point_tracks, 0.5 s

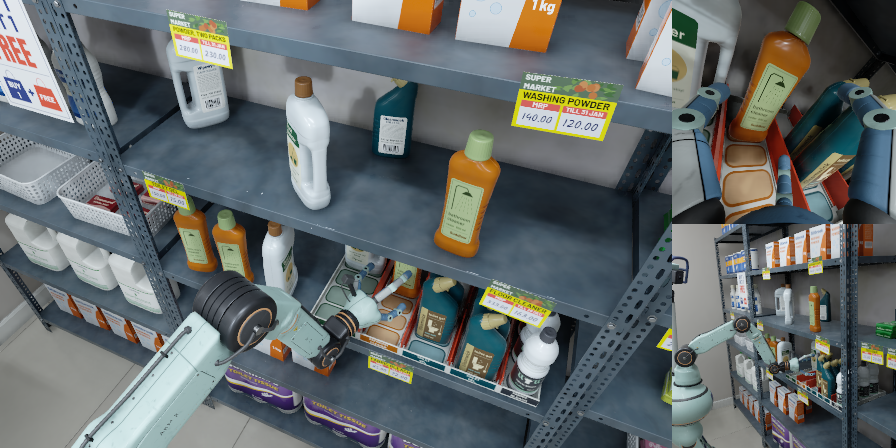R 139 147 1195, 71 -49 51, 71 50 -50, 129, tips 0 -73 147, 63 36 146, -63 36 147. Base. Camera 1071, 0 -72 -69
0: (358.2, 310.9, 1.134)
1: (368.8, 266.1, 1.233)
2: (415.2, 300.0, 1.158)
3: (0.000, -0.073, 0.147)
4: (0.063, 0.036, 0.146)
5: (-0.063, 0.036, 0.147)
base: (0.000, 0.000, 0.000)

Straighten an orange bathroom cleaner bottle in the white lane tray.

0: (372.4, 295.9, 1.167)
1: (380.6, 253.3, 1.267)
2: (427.2, 285.3, 1.194)
3: (0.000, -0.073, 0.146)
5: (-0.063, 0.036, 0.146)
